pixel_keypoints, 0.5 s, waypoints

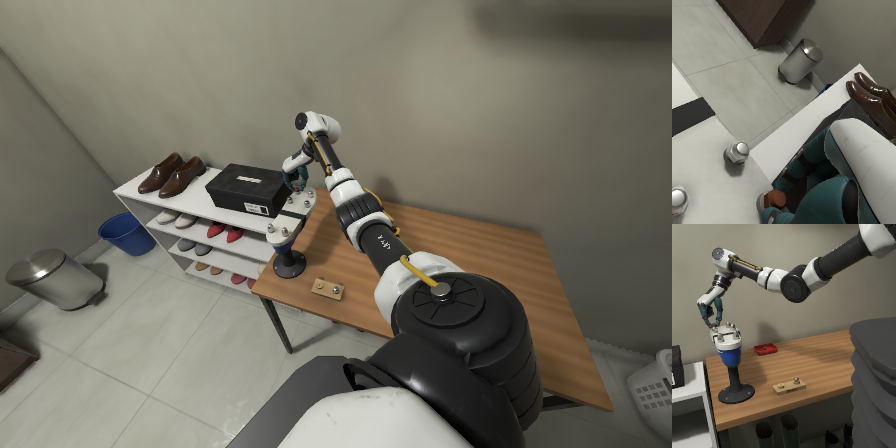R -136 -126 781, -1 69 72, -100 2 -4, 5, tips 16 33 124, 16 60 125, 7 45 63, -10 43 56, -22 41 51. Base. Head -47 45. Camera 687, 1 -69 -72

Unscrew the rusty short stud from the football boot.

R456398501465445500455445500t500495500i500506500m500500500r500499500l500500500 B500500500 E500500
